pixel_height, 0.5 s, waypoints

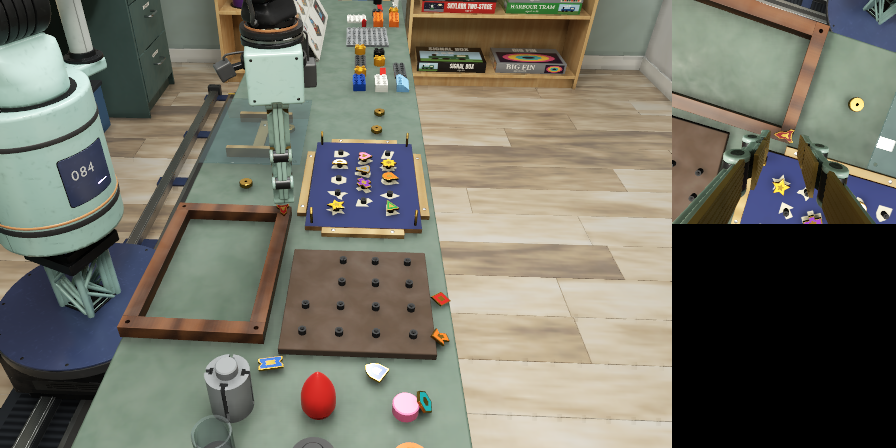R -90 509 807, 1 100 0, -11 0 99, 42. Base. Camera 589, 0 60 80, 100 0 0

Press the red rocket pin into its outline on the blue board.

R281198046500496501500 B500500500
